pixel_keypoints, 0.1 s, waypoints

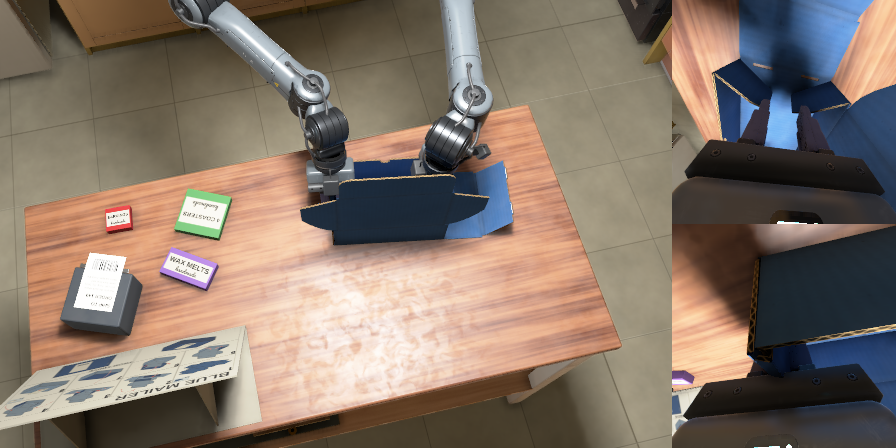R -5 -27 1441, 6 76 65, 100 -7 -1, 19. L 187 -65 1393, -7 40 91, 10 91 -40, 39. Base. Camera 1343, -2 -39 -92

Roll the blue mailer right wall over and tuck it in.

R491412506484483503505480503 L604411504593474504590430505 B500500500
